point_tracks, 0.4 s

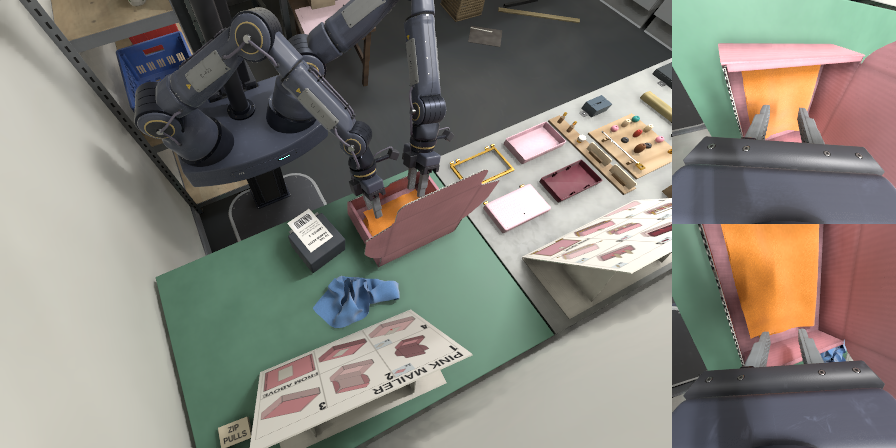R 108 -42 973, 26 74 62, 38 51 -77, 40. L 231 -101 987, 0 83 56, 38 52 -77, 40. Base. Camera 1754, -3 -45 -89
0: (364.1, 173.2, 0.898)
1: (368.1, 203.4, 0.996)
2: (378.0, 213.5, 0.949)
10: (420.9, 148.1, 0.920)
11: (421.0, 192.5, 0.964)
12: (409.3, 183.3, 1.010)
base: (0.000, 0.000, 0.000)

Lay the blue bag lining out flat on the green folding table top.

0: (359.1, 152.6, 0.862)
1: (364.4, 186.6, 0.958)
2: (374.3, 195.9, 0.911)
10: (419.4, 127.0, 0.884)
11: (420.0, 174.3, 0.925)
12: (408.0, 166.1, 0.972)
